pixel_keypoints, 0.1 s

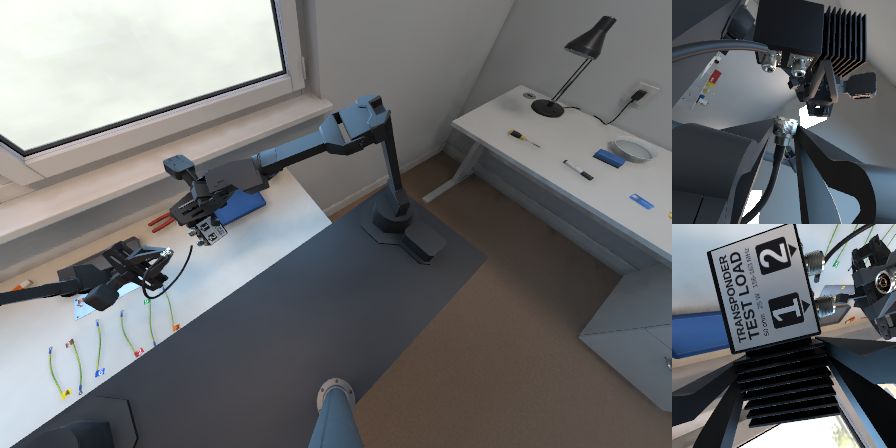R -377 -26 611, -64 29 71, -48 57 -67, 60. L -433 78 566, 91 -36 -21, -42 -75 -51, 19. Camera 752, 0 -53 -85

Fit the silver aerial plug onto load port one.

R371460497372474493349495504 L301570504326537498335550481
